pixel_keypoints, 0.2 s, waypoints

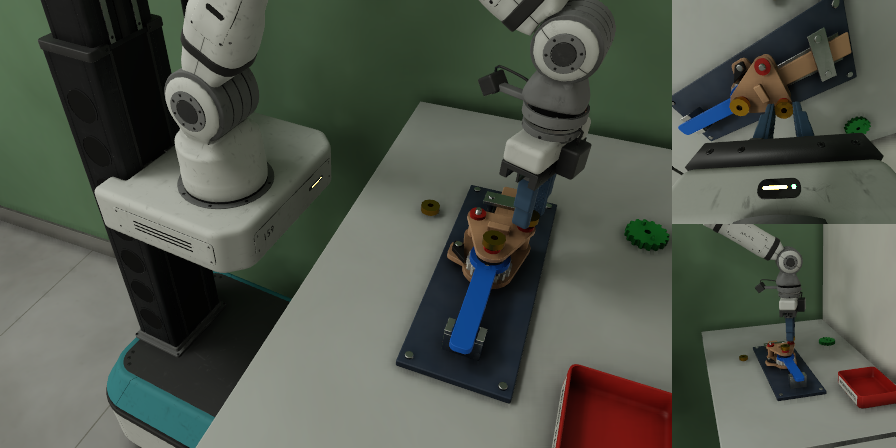R 244 -16 746, 2 76 65, 71 -47 53, 25. Base. Camera 562, -1 -76 -65

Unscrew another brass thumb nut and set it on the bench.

R712356500688485509694473492 B500500500
